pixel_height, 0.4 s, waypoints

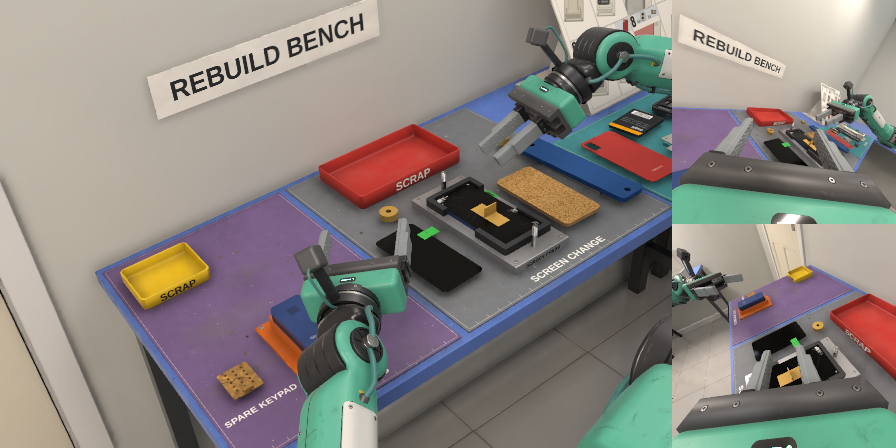R 170 591 971, -80 49 -34, -33 11 94, 35. L -26 566 757, 14 -2 99, 97 -18 -14, 89. Base. Camera 719, -6 58 81, 99 11 0

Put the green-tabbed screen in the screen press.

R489186076522469482500 L402215115459475494500 B500500500
